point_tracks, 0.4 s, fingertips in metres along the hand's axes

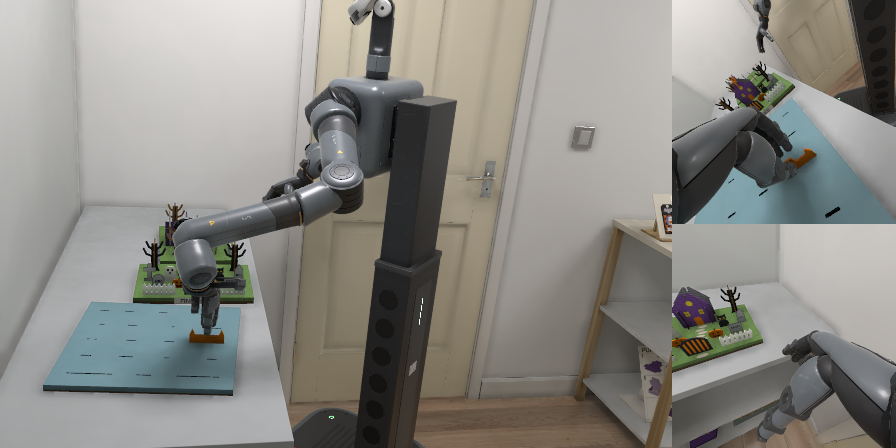R -200 -43 2242, -26 94 -21, -86 -13 49, 96, tips 17 -13 122, 29 106 123, 6 107 125, -18 107 121. L -282 221 1484, -9 93 36, 6 36 -93, 17, tips 17 -30 124, 25 -64 125, 6 -63 125, -13 -40 66. Base. Camera 764, 9 -94 -32
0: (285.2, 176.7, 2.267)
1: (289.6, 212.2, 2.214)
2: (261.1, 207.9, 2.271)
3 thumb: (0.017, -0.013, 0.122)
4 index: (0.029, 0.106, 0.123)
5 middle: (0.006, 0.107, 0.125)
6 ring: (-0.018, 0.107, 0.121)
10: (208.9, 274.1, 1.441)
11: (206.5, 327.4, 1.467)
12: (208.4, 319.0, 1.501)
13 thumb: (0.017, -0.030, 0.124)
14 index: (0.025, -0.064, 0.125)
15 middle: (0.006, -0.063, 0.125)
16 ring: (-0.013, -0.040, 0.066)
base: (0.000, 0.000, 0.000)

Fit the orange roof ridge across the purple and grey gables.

0: (285.1, 176.7, 2.267)
1: (289.5, 212.3, 2.214)
2: (261.0, 207.9, 2.271)
10: (208.1, 284.9, 1.449)
11: (205.9, 335.7, 1.482)
12: (206.9, 331.1, 1.501)
13 thumb: (0.017, -0.039, 0.124)
14 index: (0.024, -0.053, 0.125)
15 middle: (0.006, -0.054, 0.125)
